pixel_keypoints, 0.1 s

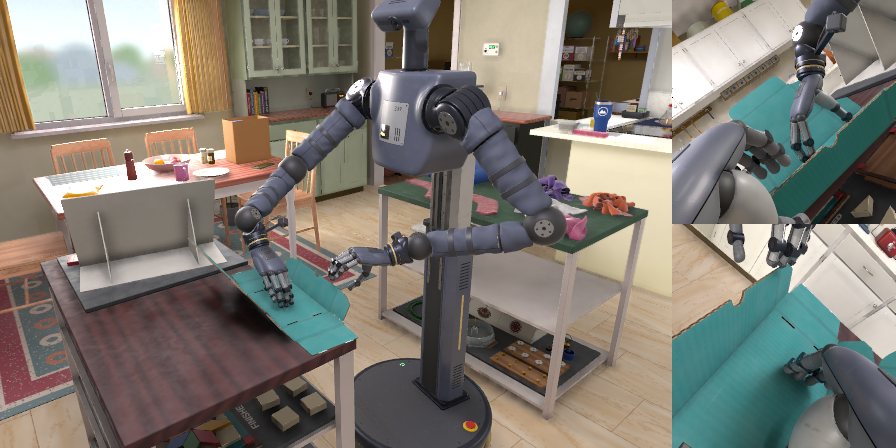R -160 192 1331, 4 95 31, 62 22 -75, 96, tips 15 -12 122, 21 104 125, 4 105 125, -13 105 122, -28 103 103. L 16 148 1290, -61 77 17, 78 54 32, 50, tips 15 -14 124, 21 -79 126, 4 -79 125, -12 -80 122, -28 -82 109. Base. Camera 1468, -2 -94 -34

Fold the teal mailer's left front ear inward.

R439549506433601504453619509t503505501i500500500m500501501r500500500l500500499 L543537479529600484507582488t500500500i500500500m500501500r500500500 B500500500
